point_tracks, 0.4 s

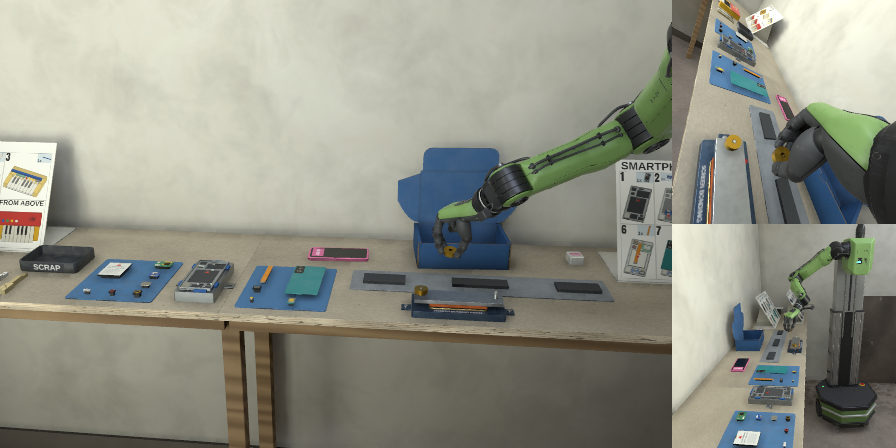R 248 55 1474, -4 85 52, -73 -38 57, 20, tips 15 27 124, 25 60 126, 6 63 125, -10 43 56. Base. Camera 675, 0 -94 -34
0: (455.9, 200.6, 1.412)
1: (456.2, 252.1, 1.463)
2: (441.2, 244.7, 1.486)
3: (0.015, 0.027, 0.124)
4: (0.025, 0.060, 0.126)
5: (0.006, 0.063, 0.125)
6: (-0.010, 0.043, 0.056)
base: (0.000, 0.000, 0.000)

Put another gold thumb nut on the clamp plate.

0: (490.4, 219.7, 1.403)
1: (491.2, 272.6, 1.444)
2: (479.6, 270.0, 1.455)
3: (0.018, 0.049, 0.117)
4: (0.023, 0.050, 0.122)
5: (0.005, 0.053, 0.121)
